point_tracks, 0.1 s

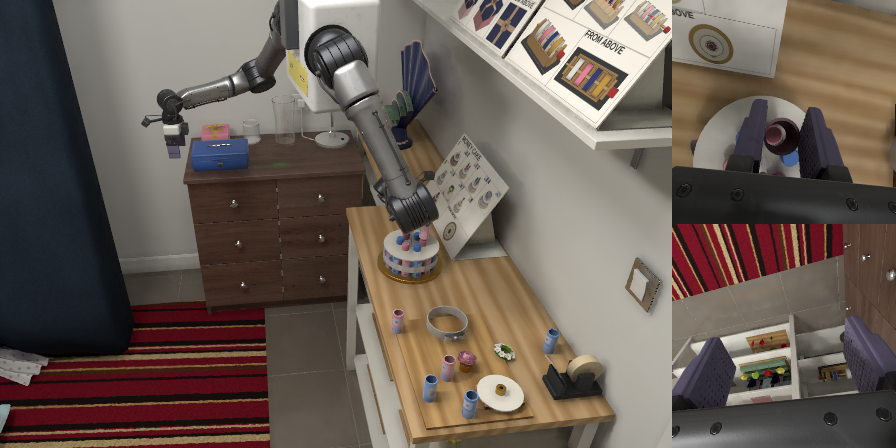R -566 -269 1989, -1 84 54, -6 -54 84, 94. L 280 -21 1716, 71 53 46, 14 54 -83, 30. Base. Camera 1098, 0 -84 -54
0: (171.2, 115.8, 1.924)
1: (173.4, 154.6, 1.941)
2: (179.1, 140.9, 2.037)
10: (400.4, 194.4, 1.661)
11: (428.3, 220.4, 1.696)
12: (423.9, 211.9, 1.737)
base: (0.000, 0.000, 0.000)

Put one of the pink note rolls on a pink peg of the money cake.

0: (171.2, 115.8, 1.924)
1: (173.4, 154.6, 1.941)
2: (179.1, 141.0, 2.037)
10: (400.1, 199.6, 1.671)
11: (427.5, 224.7, 1.708)
12: (423.7, 217.3, 1.744)
